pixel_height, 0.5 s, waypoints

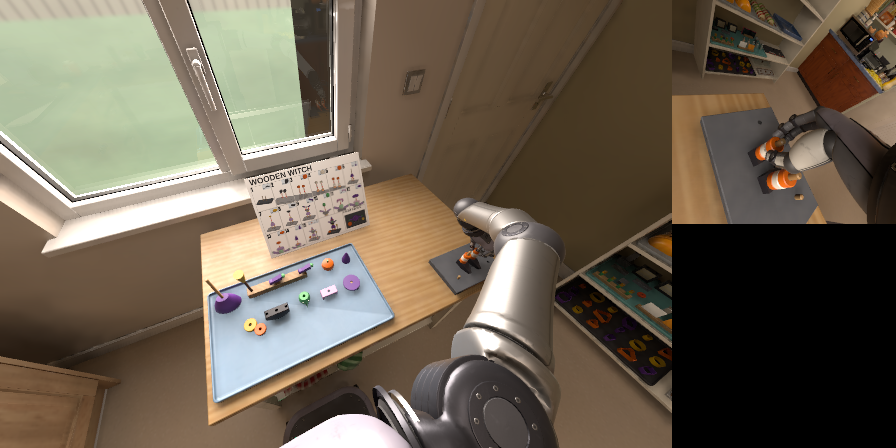R 482 634 437, 9 99 14, 81 1 -59, 16, tips 13 25 104, 21 54 106, 5 53 105, -8 35 50. Base. Head -23 49. Camera 720, 0 75 66, 100 0 0

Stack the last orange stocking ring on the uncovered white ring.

R476250082500500500486t500503499i499498499m500499500r500499503 B500500500 E500500
